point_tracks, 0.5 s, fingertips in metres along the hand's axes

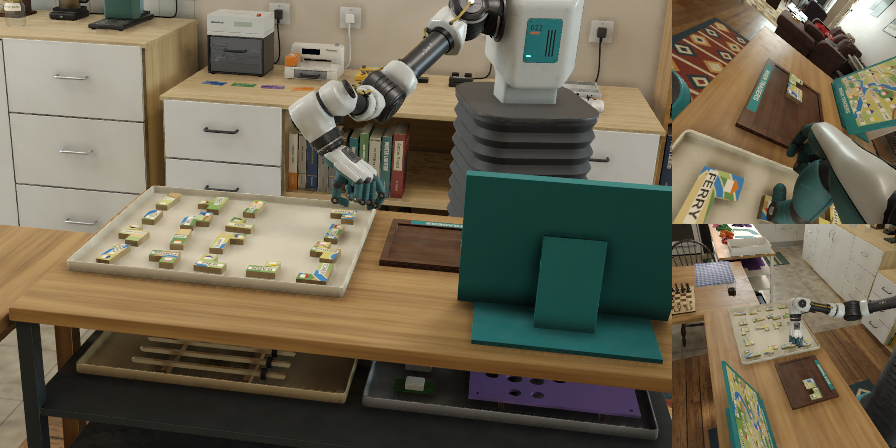R 45 -29 1950, -3 94 35, 93 15 -34, 23, tips 16 20 107, 17 73 107, 6 44 74, -10 40 66, -21 39 60. Base. Camera 708, 3 -94 -35
0: (358.5, 153.4, 1.908)
1: (346.7, 207.5, 1.957)
2: (366.2, 210.6, 1.942)
3 thumb: (0.016, 0.020, 0.107)
4 index: (0.017, 0.073, 0.107)
5 middle: (0.006, 0.044, 0.074)
6 ring: (-0.010, 0.040, 0.066)
7 little: (-0.021, 0.039, 0.060)
base: (0.000, 0.000, 0.000)

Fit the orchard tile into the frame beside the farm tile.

0: (358.7, 153.3, 1.908)
1: (346.9, 207.4, 1.957)
2: (366.4, 210.5, 1.942)
4 index: (0.016, 0.074, 0.107)
6 ring: (-0.010, 0.041, 0.066)
base: (-0.001, -0.028, 0.008)
